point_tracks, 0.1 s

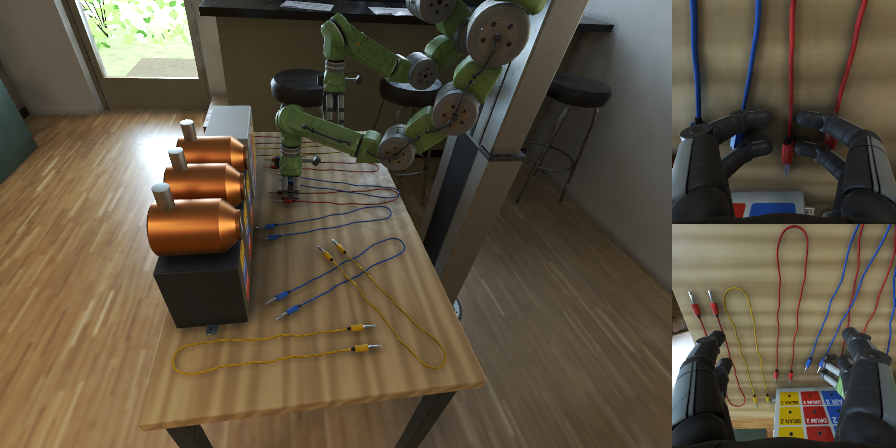R -12 -359 1144, -6 75 66, 13 66 -74, 126, tips 18 -74 147, 18 74 147, -18 74 147, -18 -74 147. L -149 -102 1122, -9 75 66, 9 66 -74, 23, tips 18 20 131, 18 -20 130, -18 -20 130, -18 20 131. Base. Camera 672, 6 -75 -66
0: (333.3, 78.9, 1.065)
1: (328.7, 106.9, 1.198)
2: (334.1, 125.5, 1.090)
3: (0.018, -0.074, 0.147)
4: (0.018, 0.074, 0.147)
5: (-0.018, 0.074, 0.147)
6: (-0.018, -0.074, 0.147)
10: (290.0, 160.2, 1.043)
11: (289.7, 195.9, 1.106)
12: (289.8, 188.0, 1.138)
13: (0.018, 0.020, 0.131)
14: (0.018, -0.020, 0.130)
15: (-0.018, -0.020, 0.130)
16: (-0.018, 0.020, 0.131)
base: (0.000, 0.000, 0.000)

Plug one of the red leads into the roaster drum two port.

0: (333.4, 78.9, 1.065)
1: (328.7, 106.8, 1.198)
2: (334.1, 125.6, 1.090)
10: (290.2, 161.0, 1.045)
11: (290.0, 196.0, 1.111)
12: (290.0, 189.2, 1.138)
13: (0.018, 0.018, 0.131)
14: (0.018, -0.015, 0.130)
15: (-0.018, -0.015, 0.130)
16: (-0.018, 0.015, 0.131)
